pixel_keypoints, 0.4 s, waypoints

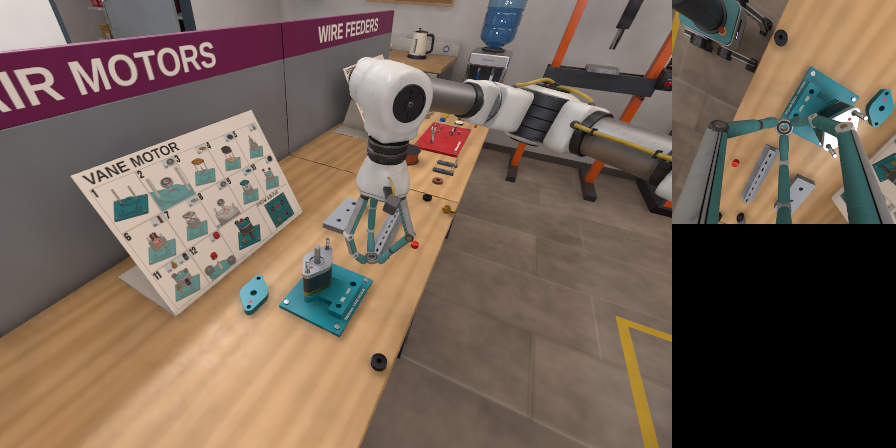R 69 60 594, -4 79 61, -88 -32 36, 22, tips 0 -17 198, 15 9 199, -15 9 198. Base. Camera 1377, 4 -79 -61

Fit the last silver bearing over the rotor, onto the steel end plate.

R487430470493518479480512470t500514496i482489493m518490493 B500500500
